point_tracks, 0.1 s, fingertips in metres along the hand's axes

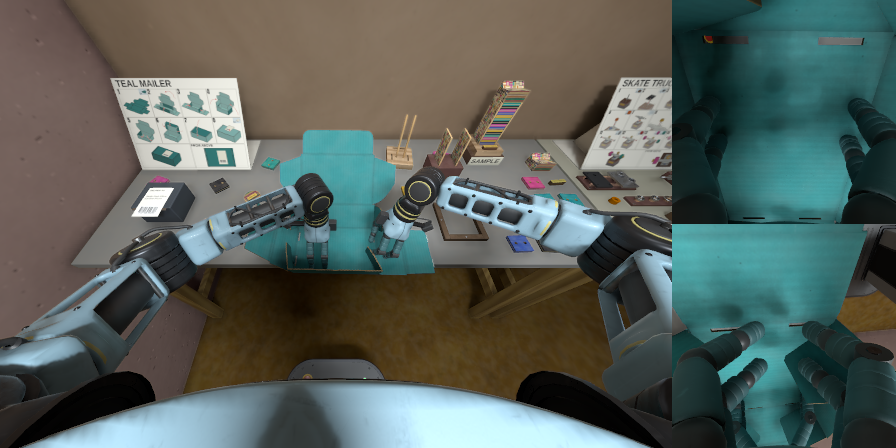R 120 63 621, -30 64 71, 0 74 -67, 30, tips 19 -23 131, 19 23 131, -19 21 131, -19 -23 131. L -48 65 657, 0 58 81, 2 -81 58, 105, tips 18 60 131, 19 -61 132, -19 -61 131, -19 60 131. Base. Head 0 54. Camera 1407, 0 -58 -81
0: (399.7, 217.0, 0.537)
1: (377.0, 238.6, 0.638)
2: (379.3, 253.1, 0.605)
3 thumb: (0.019, -0.023, 0.131)
4 index: (0.019, 0.023, 0.131)
5 middle: (-0.019, 0.021, 0.131)
6 ring: (-0.019, -0.023, 0.131)
10: (315.9, 220.9, 0.559)
11: (320.0, 227.6, 0.693)
12: (317.3, 264.7, 0.620)
13 thumb: (0.018, 0.060, 0.131)
14 index: (0.019, -0.061, 0.132)
15 middle: (-0.019, -0.061, 0.131)
16 ring: (-0.019, 0.060, 0.131)
base: (0.000, 0.000, 0.000)
head: (-0.001, 0.949)

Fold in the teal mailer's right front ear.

0: (386.6, 222.7, 0.534)
1: (368.6, 246.3, 0.634)
2: (370.6, 260.7, 0.598)
10: (315.7, 222.8, 0.565)
11: (319.8, 229.5, 0.698)
12: (317.1, 265.5, 0.627)
13 thumb: (0.018, 0.060, 0.132)
14 index: (0.019, -0.058, 0.132)
15 middle: (-0.019, -0.058, 0.132)
16 ring: (-0.019, 0.059, 0.131)
